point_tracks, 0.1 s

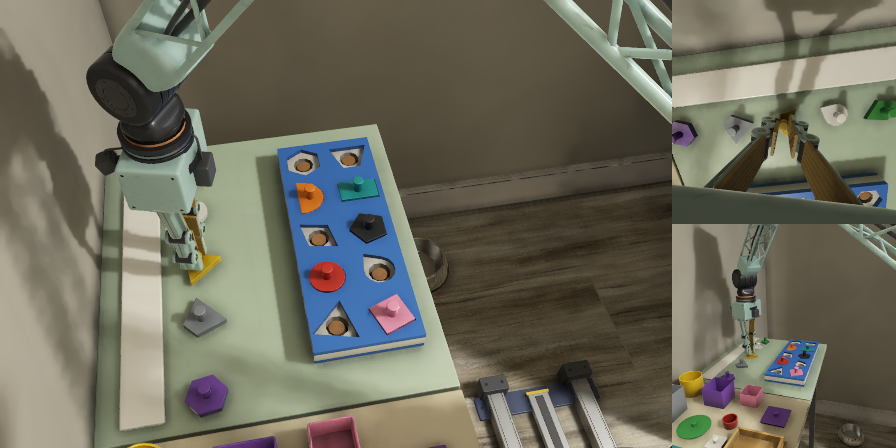R -220 42 1014, 1 62 78, 8 -78 62, 16. Camera 1644, 0 -62 -79
0: (175.5, 199.2, 0.920)
1: (188.2, 259.9, 1.003)
2: (193.3, 240.7, 1.026)

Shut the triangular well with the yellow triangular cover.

0: (175.4, 198.8, 0.919)
1: (188.5, 258.1, 1.004)
2: (192.9, 241.6, 1.023)
